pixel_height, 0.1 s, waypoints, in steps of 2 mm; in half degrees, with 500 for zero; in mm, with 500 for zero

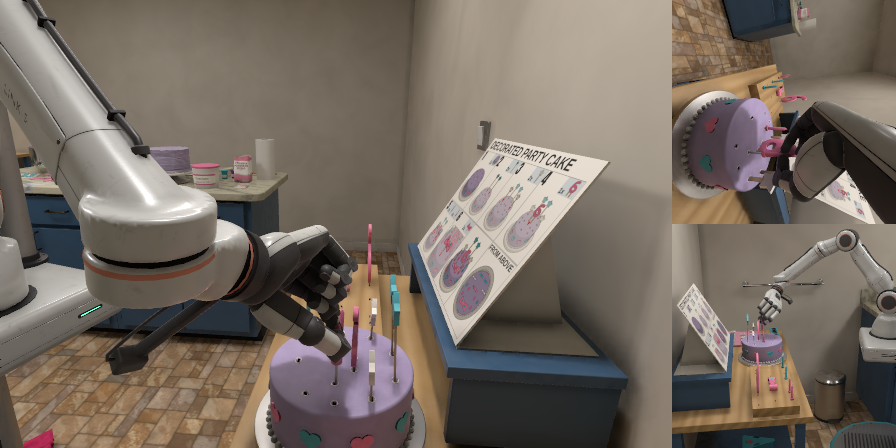R 16 276 435, 69 70 15, -12 -9 99, 0, tips 24 52 155, 26 78 157, 9 62 100, -14 58 89, -30 56 80. Camera 1306, 1 28 96, 100 -2 0

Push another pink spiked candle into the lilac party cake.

R344335514499501501501t501501500i500499500m500500500r500500501l500500501
